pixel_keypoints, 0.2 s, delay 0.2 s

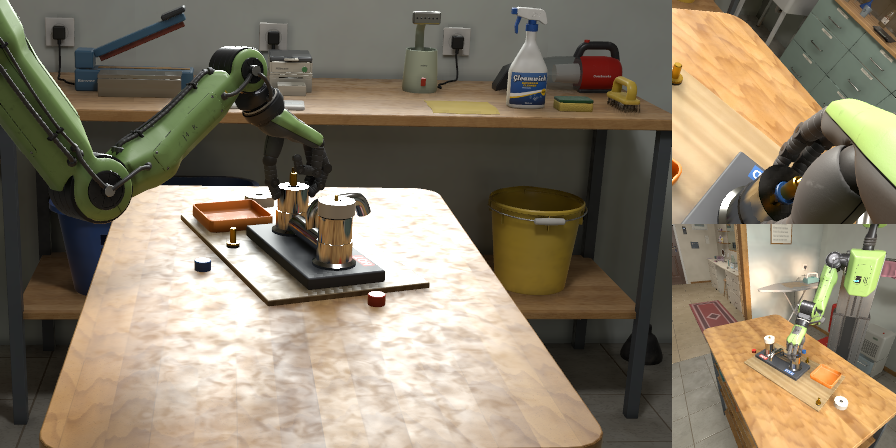R -68 -55 1756, -4 96 29, 87 -11 49, 42, tips 15 19 124, 24 76 125, 6 76 125, -10 40 64. Base. Camera 547, 4 -96 -28

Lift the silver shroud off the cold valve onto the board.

R458309496444424498469421494t502521495i499488498m500489497r500500496 B500500500
